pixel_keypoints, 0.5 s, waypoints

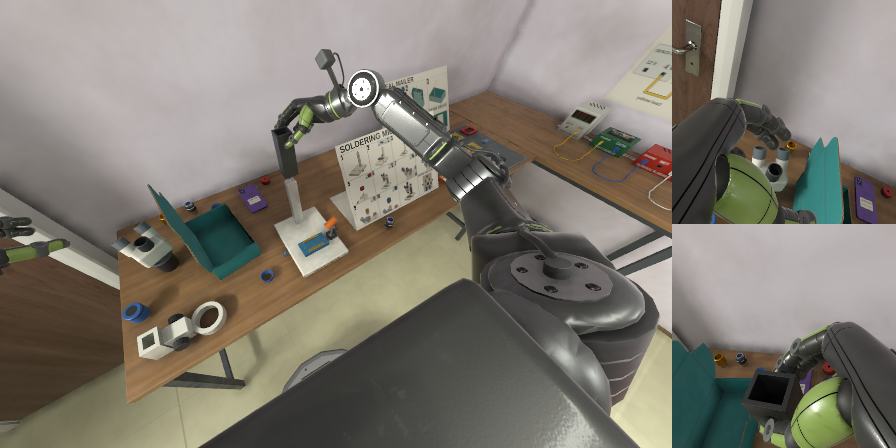R -128 -212 552, -65 71 27, -53 -68 50, 29, tips 15 21 124, 24 65 125, 7 65 125, -10 42 56, -22 42 51. L -448 18 334, 30 -26 92, 93 30 -22, 68, tips 15 -5 125, 24 -88 126, 6 -88 125, -10 -40 65, -21 -39 59. Base. Head -29 53. Camera 665, 0 -60 -80

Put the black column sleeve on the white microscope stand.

R480397734459449727453439709t502519496i499492498m499491497r500500500l501500500 L089572501t500500500i500499500m500499500r500500500l501500499 B500500500
